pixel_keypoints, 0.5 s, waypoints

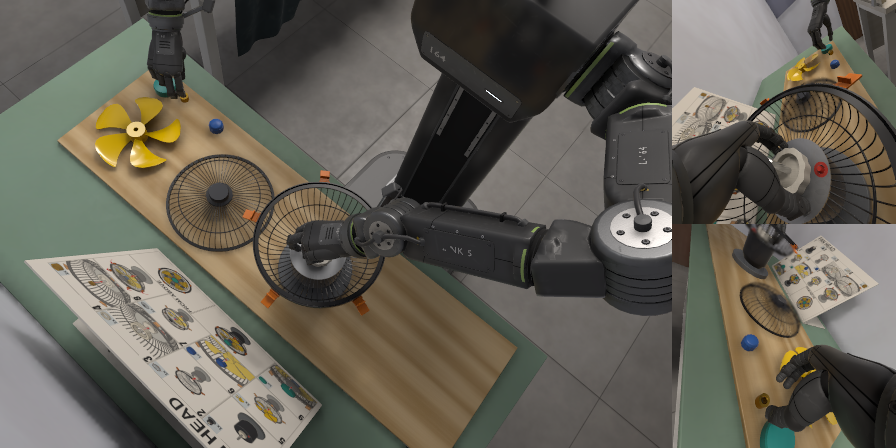R -318 -286 1048, -10 37 92, -3 93 -38, 30, tips 13 18 104, 20 61 105, 5 61 105, -9 34 56, -18 33 50. L -26 40 869, -9 38 92, 98 19 2, 62, tips 12 -2 105, 20 -76 105, 6 -77 106, -8 -34 55, -18 -33 50. Base. Camera 947, 10 -38 -92

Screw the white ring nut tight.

R333229500346273501343307499t500500500i500500500m500500500l500500498 L489495498501512513463559482t500500500i500501500m500500500r500500500l500500500 B501501500
